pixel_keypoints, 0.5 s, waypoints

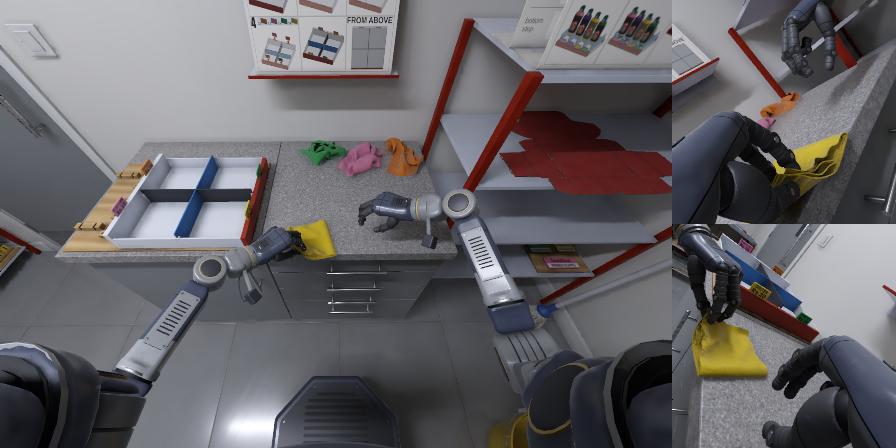R 96 2 687, -36 43 82, -83 -55 -8, 30, tips 15 25 124, 24 69 125, 6 69 126, -10 40 66, -22 39 60. L -107 72 703, 44 20 88, -61 78 13, 0, tips 16 -40 123, 25 -56 125, 1 -54 124, -10 -43 56, -22 -42 51. Base. Head 0 52. Camera 636, 0 -61 -79

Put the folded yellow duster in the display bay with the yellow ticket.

R557467500541508501525491500t500501500i500500500m500499500r500500500l500500500 L446381362455442368459438378t505467482i496517492m504514492r500500500l500500500 B500500500
